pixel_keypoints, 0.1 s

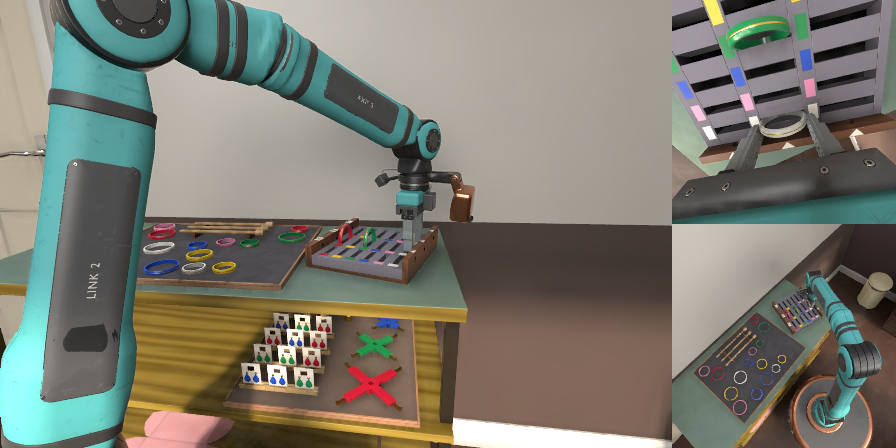R 174 39 834, 3 96 27, 46 -25 85, 61. Camera 314, -3 -96 -27

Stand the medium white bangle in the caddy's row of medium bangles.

R577446500570533496581517504
